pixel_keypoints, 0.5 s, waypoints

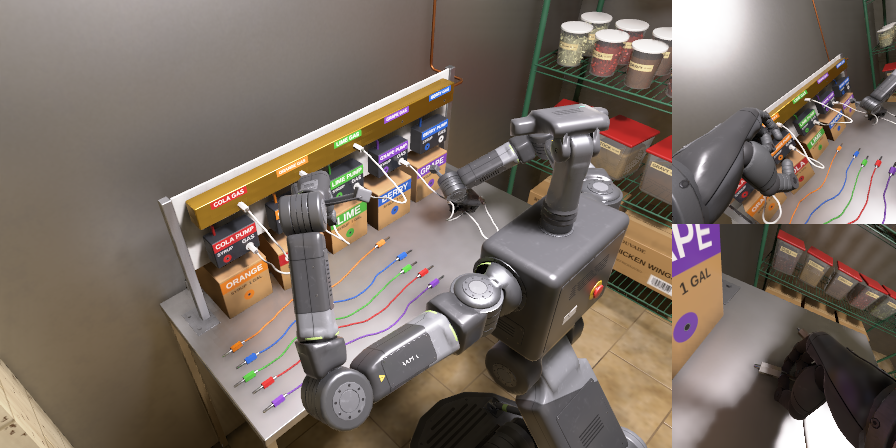R 422 -47 1738, -6 61 79, 85 -38 36, 0, tips 17 36 105, 19 52 107, 6 45 63, -10 43 56, -22 41 51. L -11 -38 1052, 24 38 89, 18 89 -43, 18, tips 17 -24 106, 17 -70 107, 6 -43 74, -10 -41 66, -21 -39 59. Base. Camera 1103, -6 -76 -64

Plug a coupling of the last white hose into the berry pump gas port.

R630444500617481499624476501t502511495i502492494m500500501r500499500l501500501 L478431501495485499492457502t499500500i500499501m500500500r500500500l500500499 B500500500
